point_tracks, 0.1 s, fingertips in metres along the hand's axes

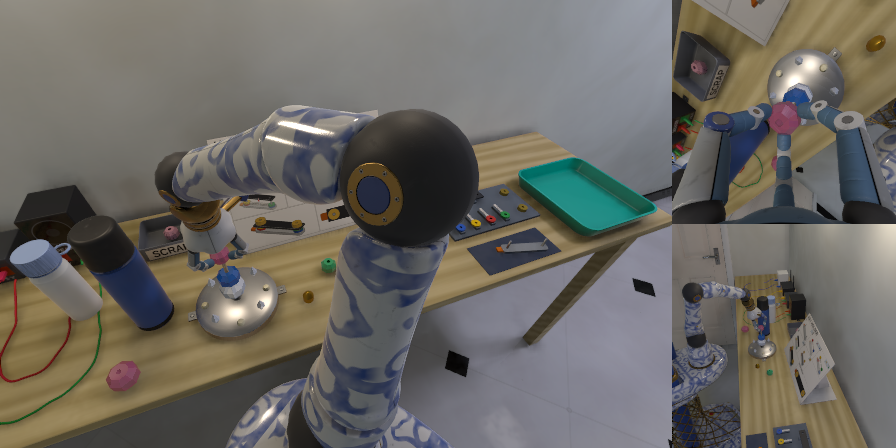R -236 58 658, -14 47 87, 42 82 -38, 33, tips 0 -24 147, 22 12 146, -21 12 146. Base. Camera 1563, 0 -71 -70
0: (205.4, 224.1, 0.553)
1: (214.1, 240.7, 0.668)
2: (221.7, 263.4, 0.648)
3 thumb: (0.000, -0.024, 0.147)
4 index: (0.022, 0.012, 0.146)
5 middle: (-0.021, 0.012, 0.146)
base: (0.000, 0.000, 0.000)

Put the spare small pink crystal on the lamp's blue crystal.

0: (207.9, 228.9, 0.562)
1: (217.0, 247.6, 0.673)
2: (222.5, 263.8, 0.659)
3 thumb: (0.000, -0.018, 0.145)
4 index: (0.018, 0.009, 0.144)
5 middle: (-0.015, 0.007, 0.143)
